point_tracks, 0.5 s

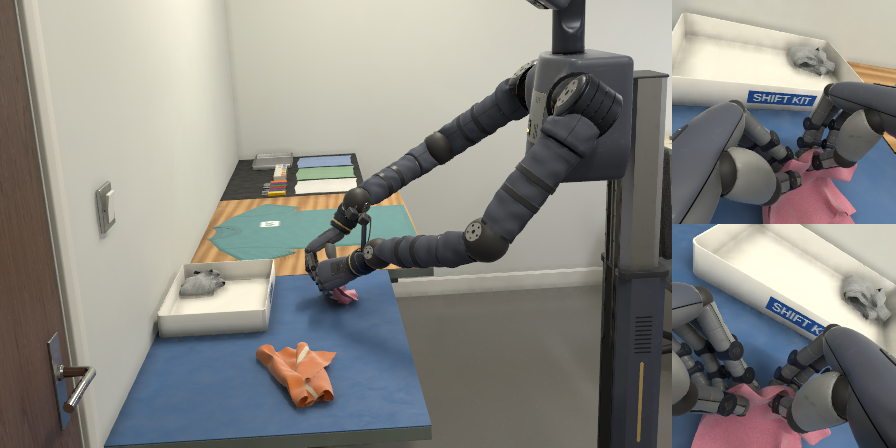R -36 144 2115, 7 100 6, -100 7 -1, 0, tips 15 38 123, 22 52 125, 4 51 126, -13 47 122, -28 49 109. L -16 141 2074, -5 39 92, 99 -8 9, 0, tips 15 -35 126, 20 -51 126, 4 -50 127, -12 -47 122, -27 -49 109. Base. Camera 748, -6 -96 -26
0: (318.0, 232.3, 2.108)
1: (324.9, 277.9, 2.115)
2: (317.3, 278.5, 2.115)
3: (0.015, 0.038, 0.123)
4: (0.022, 0.052, 0.125)
5: (0.004, 0.051, 0.126)
6: (-0.013, 0.047, 0.122)
7: (-0.028, 0.049, 0.109)
10: (331.1, 261.7, 1.964)
11: (332.8, 277.8, 2.075)
12: (324.9, 278.5, 2.073)
13: (0.015, -0.035, 0.126)
14: (0.020, -0.051, 0.126)
15: (0.004, -0.050, 0.127)
16: (-0.012, -0.047, 0.122)
17: (-0.027, -0.049, 0.109)
base: (0.000, 0.000, 0.000)

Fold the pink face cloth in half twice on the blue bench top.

0: (319.7, 214.0, 2.103)
1: (326.5, 260.0, 2.107)
2: (318.8, 260.5, 2.106)
3: (0.016, 0.054, 0.118)
4: (0.020, 0.042, 0.121)
5: (0.004, 0.046, 0.123)
7: (-0.028, 0.050, 0.109)
10: (329.3, 246.0, 1.952)
11: (331.3, 263.1, 2.063)
12: (323.5, 263.7, 2.061)
13: (0.017, -0.058, 0.118)
14: (0.019, -0.038, 0.121)
15: (0.005, -0.042, 0.123)
16: (-0.012, -0.047, 0.121)
17: (-0.028, -0.050, 0.109)
